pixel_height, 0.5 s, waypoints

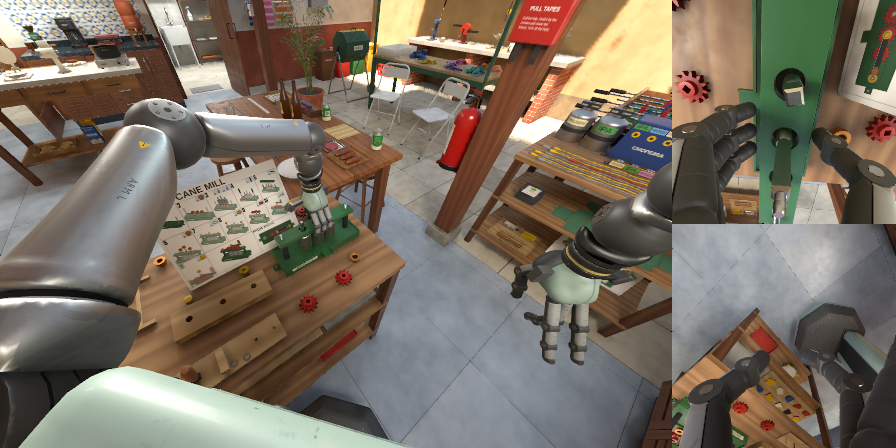R 388 446 202, -1 100 1, 1 1 -100, 28, tips 0 -24 145, 23 102 129, 0 23 147, -23 100 132. L -70 549 535, 2 100 -2, -59 3 81, 55, tips 0 38 144, 23 -36 147, 0 -35 147, -23 -36 147. Base. Camera 678, 0 72 69, 100 0 0

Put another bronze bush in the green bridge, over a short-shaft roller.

R524302232500500500501t500500500i500500500m500500500r500504496 L314218148500500500501i500500500m500499500r500499500 B500500500
